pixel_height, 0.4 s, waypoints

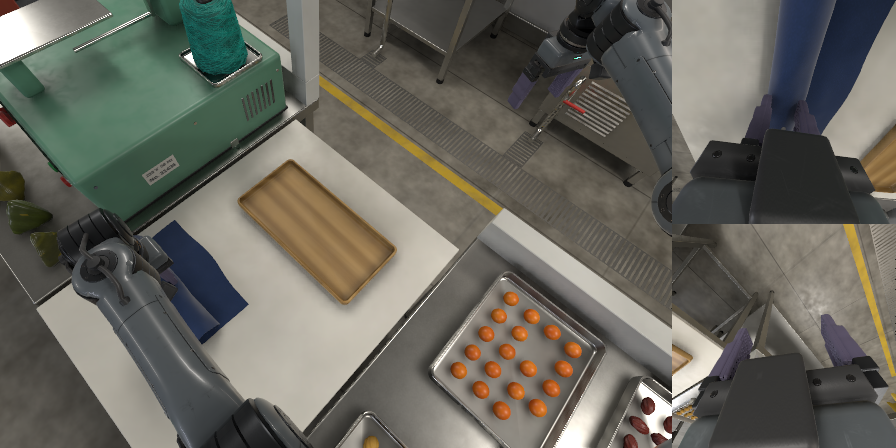R 441 522 569, 0 100 0, 93 0 36, 94. L -305 656 190, 0 100 0, 70 0 71, 33. Base. Camera 714, 4 90 44, 100 -4 0

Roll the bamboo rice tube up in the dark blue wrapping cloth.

R535093193 L183265060500500500500 B500501500
